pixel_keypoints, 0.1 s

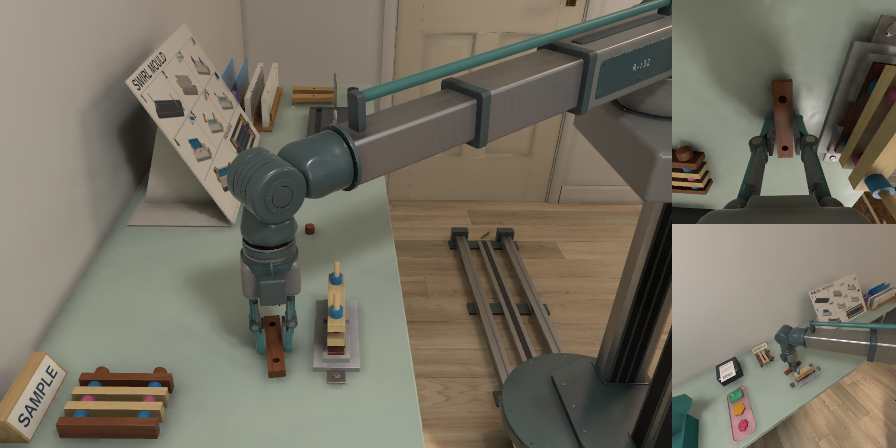R -82 152 804, -1 86 50, 99 -7 14, 21. Camera 554, 1 -86 -50

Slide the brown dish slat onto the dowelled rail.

R438525482434643485449641481
